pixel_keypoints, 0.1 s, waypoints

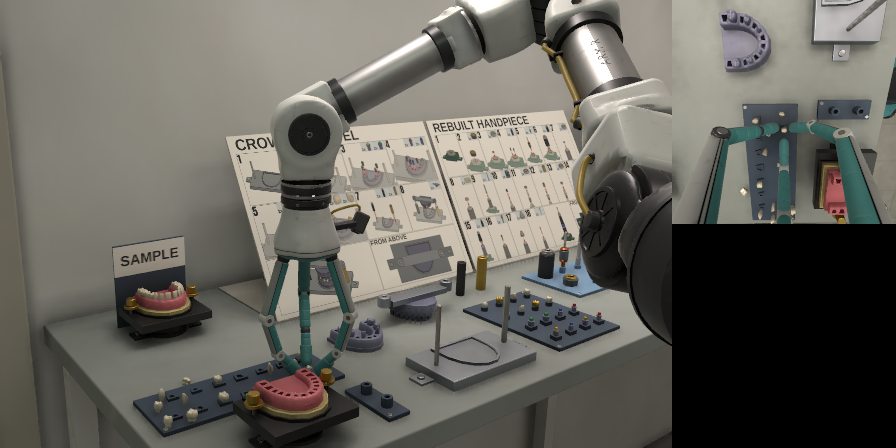R -36 174 900, 0 97 25, 11 25 -96, 19, tips 0 -16 199, 14 8 199, -14 8 199. Base. Camera 417, 1 -97 -25

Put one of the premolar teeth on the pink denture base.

R471573499471699499473719499t500500500i499500500m501500500 B500500500
